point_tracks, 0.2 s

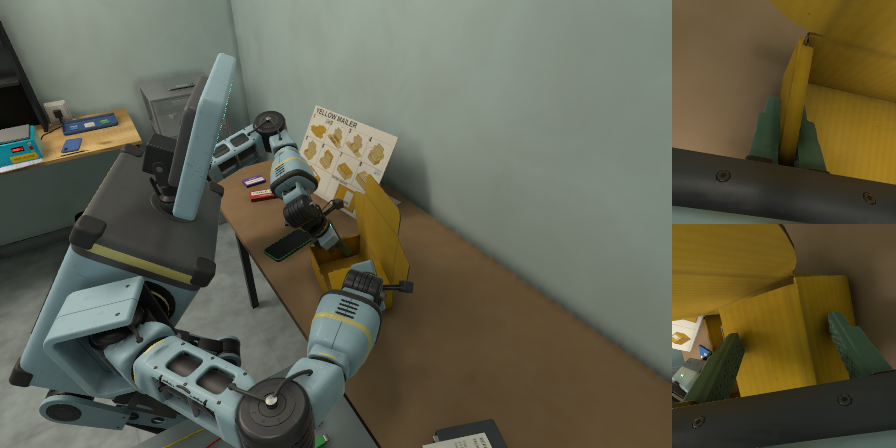R 92 149 975, 20 10 97, 26 96 -15, 75. L 31 76 1175, 60 52 61, 31 55 -78, 9. Base. Camera 783, -3 -81 -59
0: (366.3, 286.4, 0.858)
1: (367.1, 264.8, 0.982)
2: (377.6, 302.6, 0.968)
10: (320.3, 227.9, 1.102)
11: (347.1, 251.6, 1.164)
12: (343.8, 245.7, 1.186)
base: (0.000, 0.000, 0.000)

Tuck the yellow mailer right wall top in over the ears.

0: (358.3, 272.1, 0.877)
1: (365.1, 266.4, 1.003)
2: (378.0, 299.9, 0.964)
10: (319.9, 228.9, 1.103)
11: (346.6, 251.1, 1.169)
12: (344.4, 247.1, 1.184)
